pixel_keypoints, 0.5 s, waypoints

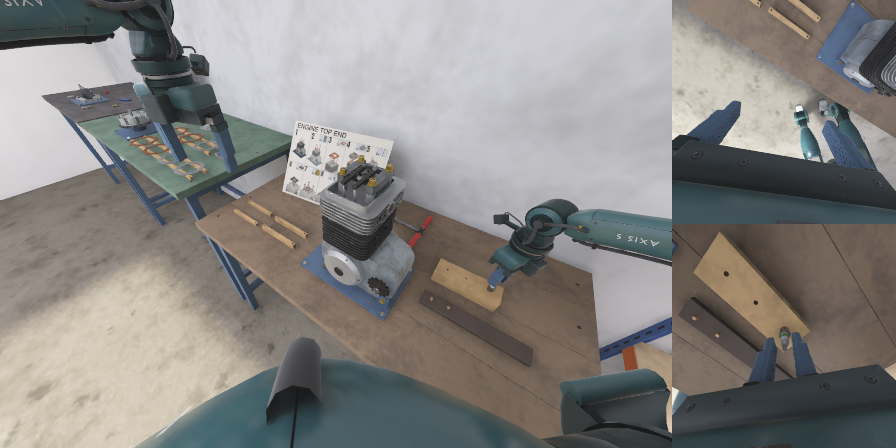R 413 140 570, 1 73 68, 92 -27 28, 22. L -244 -120 415, 0 73 68, 94 23 -25, 110. Base. Head -7 43. Camera 581, 0 -73 -68

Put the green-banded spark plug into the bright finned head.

R687534500656584504664579497 L336290501397411501342394501 B500500500 E501500
